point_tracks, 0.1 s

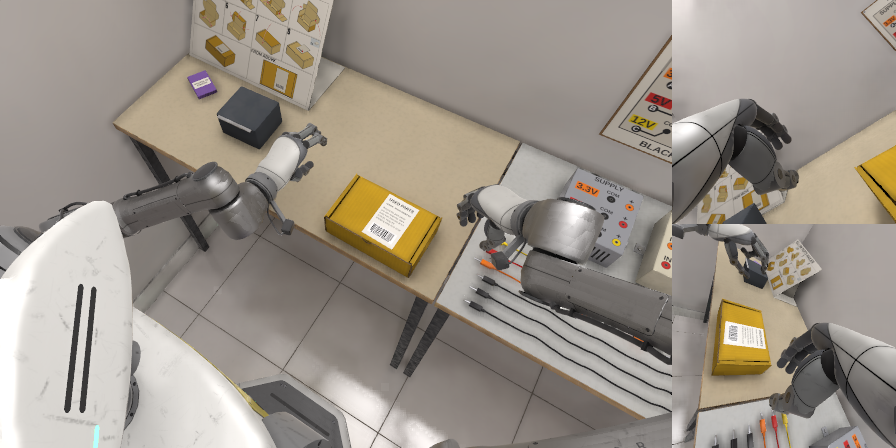R 258 14 852, 2 44 90, -39 -82 41, 39, tips 14 23 134, 25 78 135, 7 79 135, -11 79 131. L -47 -150 984, 41 -23 89, -34 86 38, 40, tips 14 -22 134, 26 -79 136, 7 -78 135, -11 -43 71. Base. Camera 1751, -2 -48 -88
0: (494.1, 198.7, 0.744)
1: (483.5, 244.2, 0.839)
2: (466.9, 217.3, 0.864)
3: (0.014, 0.023, 0.134)
4: (0.025, 0.078, 0.135)
5: (0.007, 0.079, 0.135)
6: (-0.011, 0.079, 0.131)
10: (284.6, 158.2, 0.877)
11: (308.4, 165.2, 0.995)
12: (317.5, 139.2, 0.972)
13: (0.014, -0.022, 0.134)
14: (0.026, -0.079, 0.136)
15: (0.007, -0.078, 0.135)
16: (-0.011, -0.043, 0.071)
base: (0.000, 0.000, 0.000)

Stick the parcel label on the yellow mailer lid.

done
